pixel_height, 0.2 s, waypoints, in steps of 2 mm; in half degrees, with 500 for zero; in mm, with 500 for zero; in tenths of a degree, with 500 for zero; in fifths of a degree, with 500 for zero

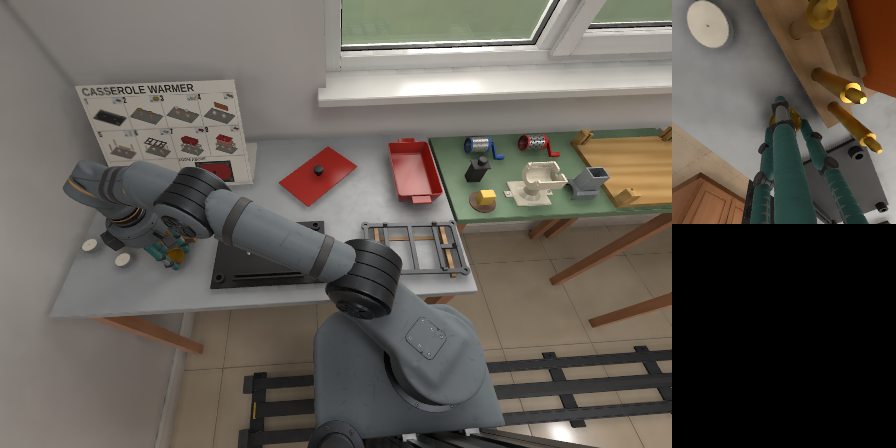R -435 701 336, 0 100 0, -24 0 97, 46. Base. Head -4 58. Camera 1519, 0 85 53, 100 0 0

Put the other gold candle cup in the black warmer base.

R173253413500498501492 E500500
